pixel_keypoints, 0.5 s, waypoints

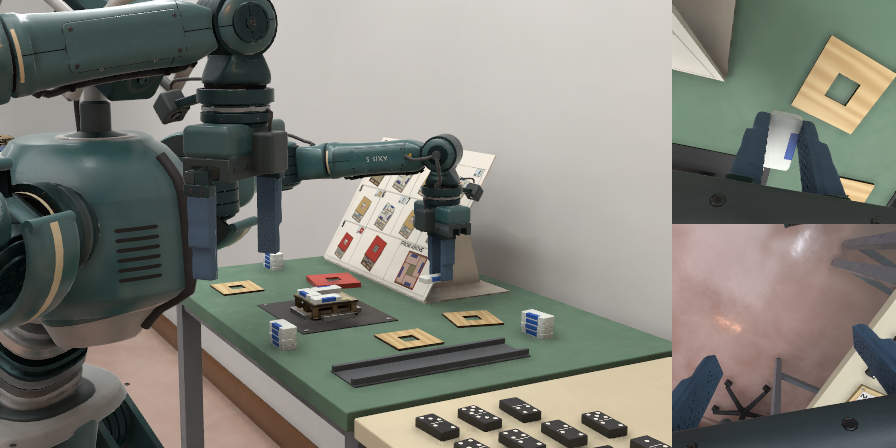R -90 26 877, 0 98 18, 39 -17 90, 110. L 183 83 1649, 1 98 19, 46 16 -87, 25. Base. Camera 456, 0 -98 -18

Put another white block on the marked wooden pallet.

R400347500 L537469507546570517526569496 B500500500
